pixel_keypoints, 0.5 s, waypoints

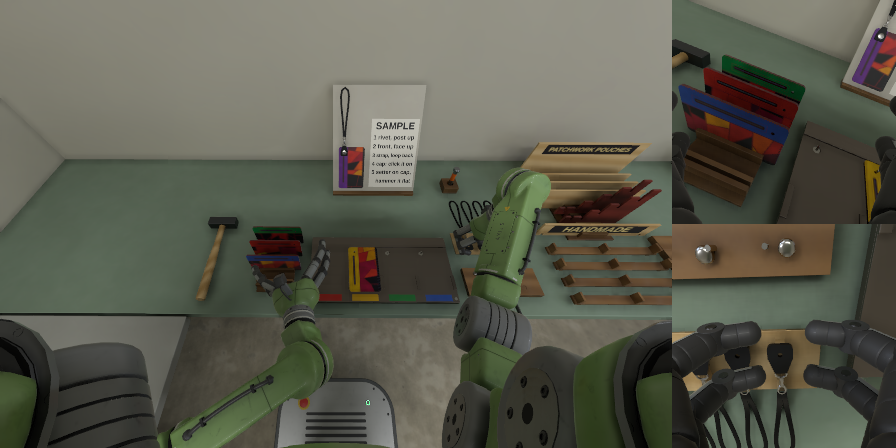R 394 72 769, 0 58 82, -100 -1 1, 28, tips 18 -22 131, 18 22 130, -18 22 131, -18 -22 131. L -106 87 639, -22 -59 77, 93 -36 -1, 126, tips 18 84 141, 18 -84 141, -18 -84 141, -18 84 141. Base. Head 0 54. Camera 1525, 0 -58 -81

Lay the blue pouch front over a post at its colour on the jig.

R654500500643536500626535500t500500500i500500500m500500500r500500500 L426632572462557528404560527t500500499i500500500m500500500r500500500
